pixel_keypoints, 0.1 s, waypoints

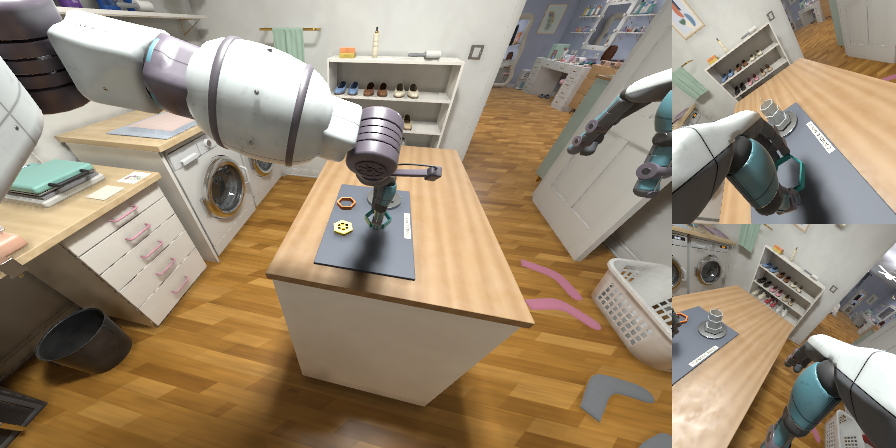R 450 -101 367, 0 75 66, 16 -65 74, 119, tips 21 -14 152, 30 130 154, 6 130 155. L 110 -27 578, 0 75 66, -24 64 -73, 55, tips 22 -18 154, 33 -93 155, 9 -93 155. Camera 472, 0 -75 -66

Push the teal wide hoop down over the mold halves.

R846279502808440502744382502 L560334590555410589551396567t501480498i499509499m500510498
